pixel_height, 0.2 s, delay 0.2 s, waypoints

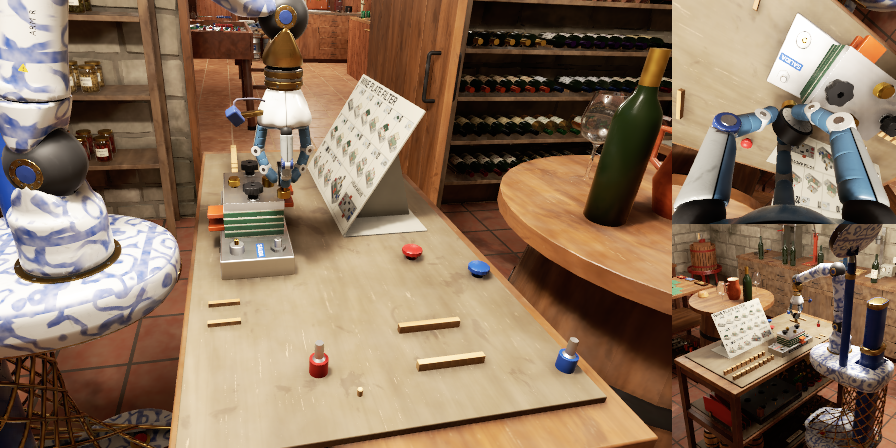R -76 290 748, 0 100 0, -19 0 98, 18, tips 0 -16 146, 16 9 146, -14 8 147. Base. Camera 479, 2 45 89, 100 -4 0

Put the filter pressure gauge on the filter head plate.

R266142220501496501486t500511495i483491491m518493490 B500500500
